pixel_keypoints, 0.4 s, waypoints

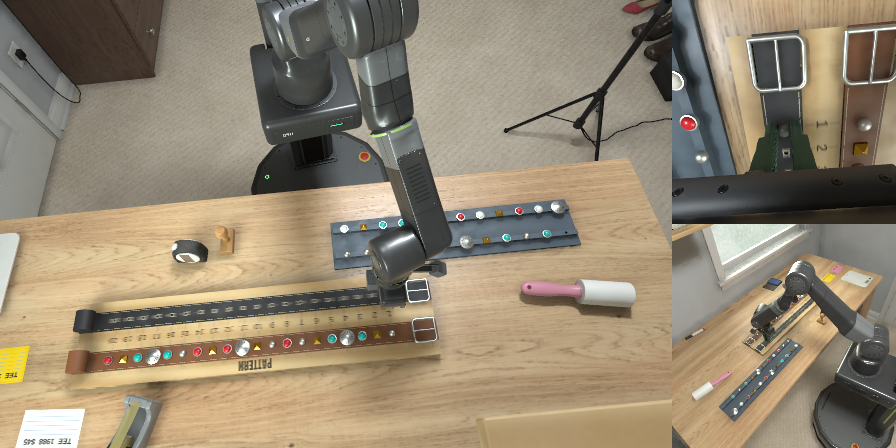R 109 147 908, 5 43 90, 9 90 -43, 13. Base. Camera 928, -5 -43 -90

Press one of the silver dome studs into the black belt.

R553573498547583503552618494 B500500500
